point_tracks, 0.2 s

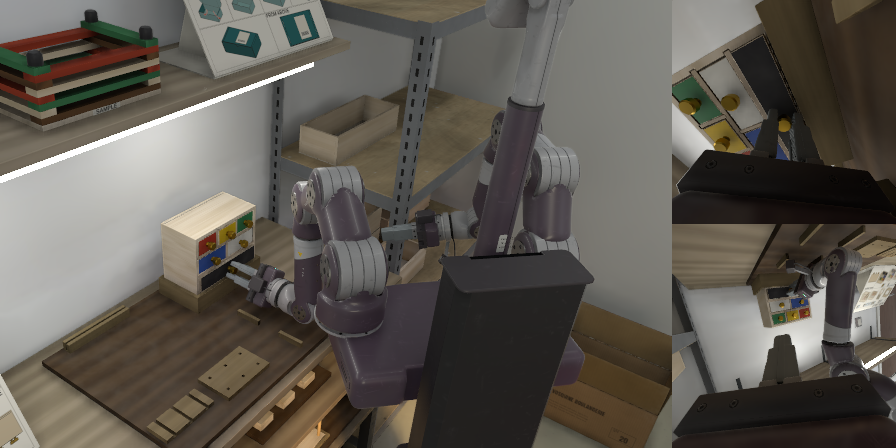R 123 25 1604, -98 13 13, -5 50 -87, 0. L -249 116 1636, -82 -34 45, -38 92 -1, 19. Base. Camera 1042, 8 -86 -51
0: (435.5, 227.0, 1.588)
1: (385.7, 231.2, 1.612)
2: (385.8, 235.4, 1.595)
10: (272.2, 288.7, 1.582)
11: (231.2, 277.3, 1.636)
12: (237.3, 262.6, 1.636)
base: (0.000, 0.000, 0.000)

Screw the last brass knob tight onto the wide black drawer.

0: (435.5, 227.0, 1.587)
1: (385.7, 231.2, 1.612)
2: (385.8, 235.5, 1.595)
10: (272.2, 288.7, 1.582)
11: (231.9, 279.3, 1.642)
12: (236.2, 260.6, 1.630)
